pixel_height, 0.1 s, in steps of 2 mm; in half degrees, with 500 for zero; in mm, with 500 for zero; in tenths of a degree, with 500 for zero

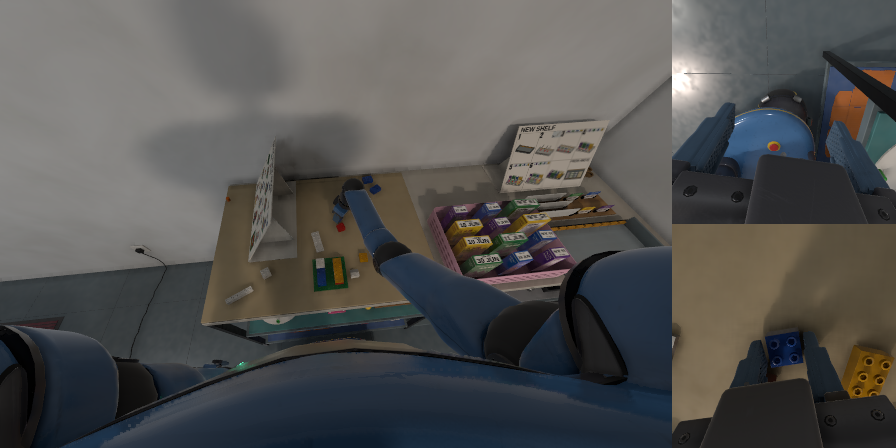R 14 809 567, -21 97 15, 60 0 80, 39. L -459 1080 -32, 0 100 0, 6 0 100, 94. Base. Camera 1681, 0 84 54, 100 0 0

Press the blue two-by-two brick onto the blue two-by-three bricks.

R338215436500500500480 B500500500
